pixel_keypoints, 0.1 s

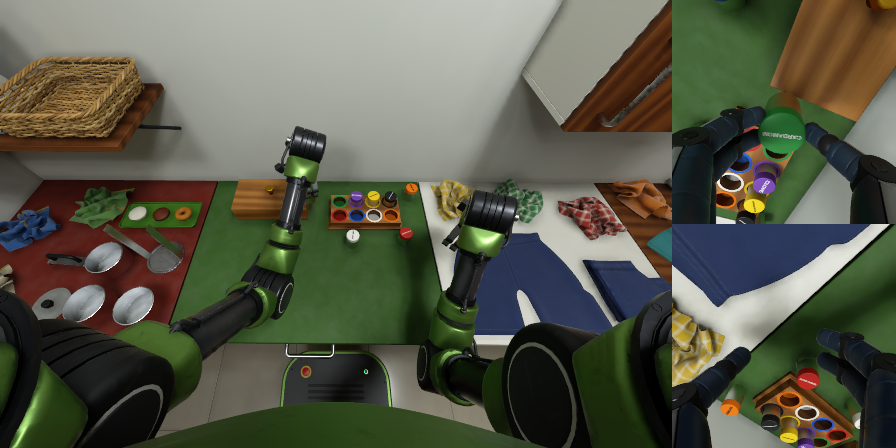R 339 28 709, 0 45 89, -64 69 -34, 59, tips 0 -39 146, 12 37 147, -12 37 147. L -88 -116 805, 0 54 84, -30 -81 51, 33, tips 0 25 145, 12 -24 146, -12 -26 146. Base. Head 0 57. Camera 1565, 0 -54 -84

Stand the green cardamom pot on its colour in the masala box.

R640482500626498502611530498t500500500i500500500m500500500 L488395514489431508491445516t500487496i500509497m500509497
